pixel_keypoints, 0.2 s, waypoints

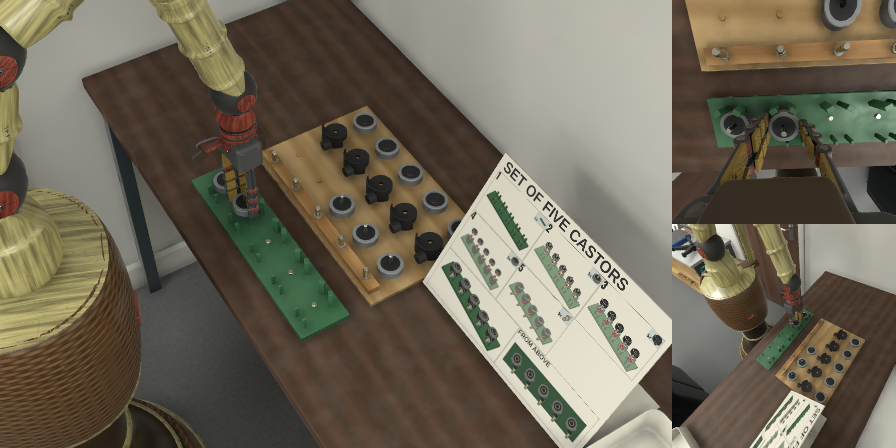R -173 -48 1909, 0 64 77, 52 66 -55, 48. Base. Camera 1491, -1 -64 -77

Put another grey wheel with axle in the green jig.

R405406507403455506417485508 B501500500
